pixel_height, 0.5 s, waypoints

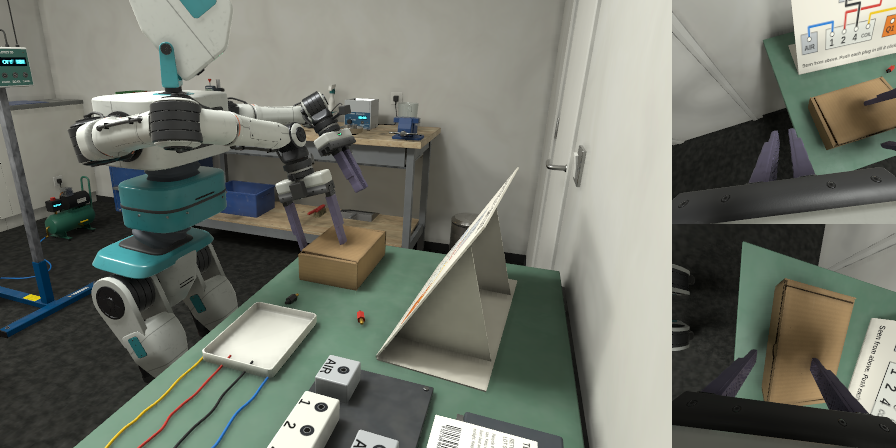R -31 414 1036, 29 95 -11, 88 -31 -36, 96. L 69 330 1244, 49 82 -30, -52 0 -85, 18. Base. Camera 479, 0 33 94, 100 0 0

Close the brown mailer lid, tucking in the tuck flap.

R321241066500500501499 L359185149 B500500500
